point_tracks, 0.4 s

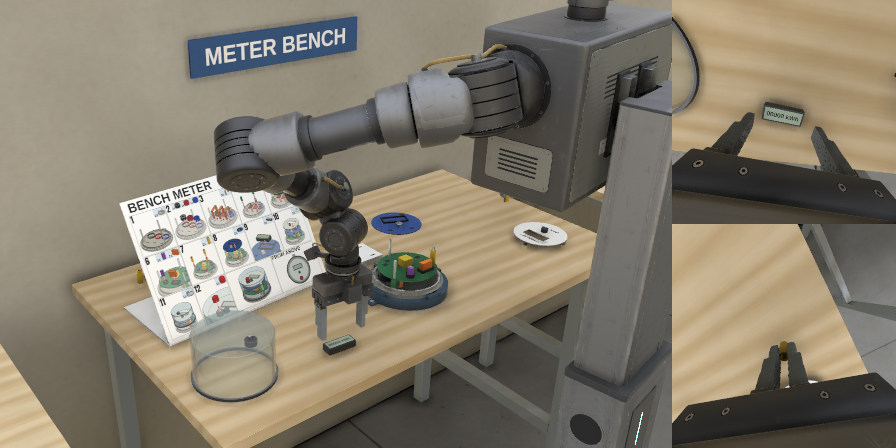R 470 -87 2102, -1 90 44, 95 -13 28, 11. L 11 203 1516, -2 90 43, 84 -22 49, 80. Base. Camera 893, 1 -90 -43
0: (510.8, 150.1, 2.049)
1: (501.0, 191.9, 2.098)
2: (511.0, 190.6, 2.106)
10: (341.8, 272.4, 1.464)
11: (361.4, 318.4, 1.540)
12: (319.0, 332.7, 1.491)
base: (0.000, 0.000, 0.000)

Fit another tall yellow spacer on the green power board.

0: (490.1, 153.3, 1.975)
1: (482.4, 196.3, 2.024)
2: (489.2, 195.4, 2.030)
10: (341.6, 272.5, 1.464)
11: (361.3, 318.5, 1.540)
12: (318.8, 332.9, 1.491)
